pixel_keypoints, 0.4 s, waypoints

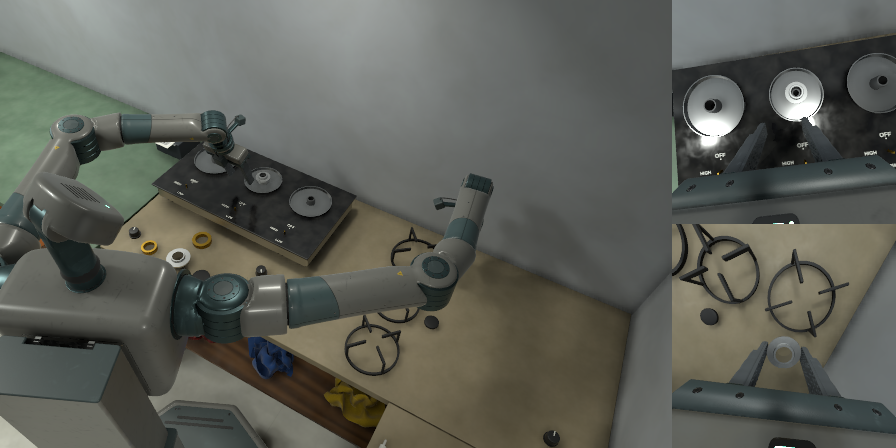R 348 83 1482, -4 66 75, 25 -72 65, 59. L -302 -153 1596, 11 43 90, 87 39 -30, 64. Base. Camera 2116, 4 -66 -75

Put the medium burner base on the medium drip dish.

R573459512565514514569490509 L342439470369476471345458473 B500500500
